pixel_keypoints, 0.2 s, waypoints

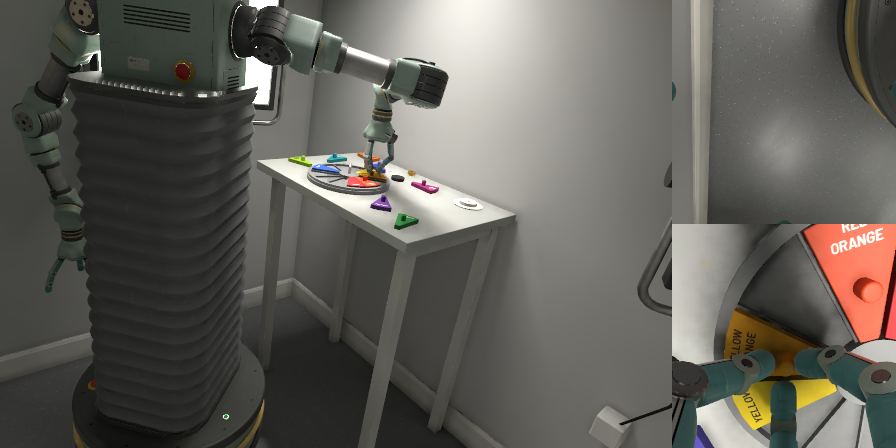R 117 -176 1449, -13 91 38, -98 -18 8, 15, tips 0 -16 146, 15 8 146, -13 7 146. L -821 178 1470, -13 91 38, 98 19 -12, 142, tips 0 82 147, 71 -41 147, -71 -41 147. Base. Camera 1288, 13 -91 -38

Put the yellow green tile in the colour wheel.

R536340498538399498524395498t500498500i501501500m497502500 L239532500
